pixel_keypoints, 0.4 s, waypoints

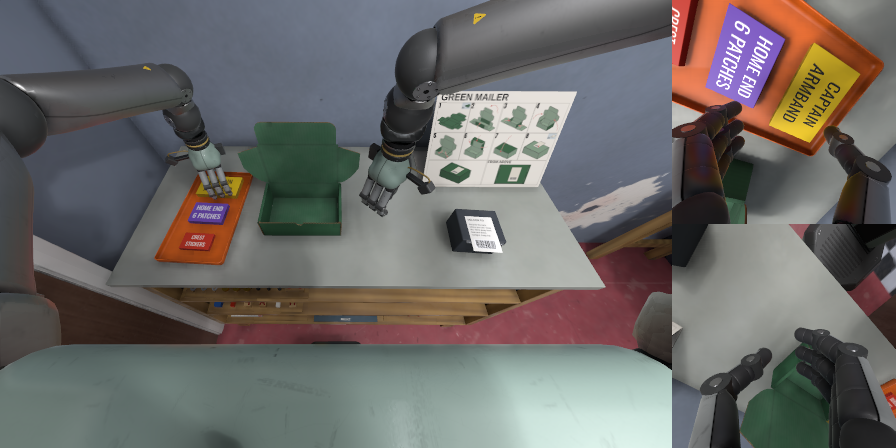R 114 -58 569, 0 54 84, -70 60 -38, 26, tips 0 -23 145, 23 21 146, 0 21 146, -23 21 147. L -375 -141 757, -5 51 86, -35 -81 46, 94, tips 0 57 145, 23 -55 147, 0 -55 147, -23 -55 147. Base. Head 0 57. Camera 1466, 0 -54 -84

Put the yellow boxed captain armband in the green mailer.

R556407503553454505539472500t500500500i500499500m500499500r500500500 L361382549384407547372447532t500500500i500500500m500500500r500500500 B500500500
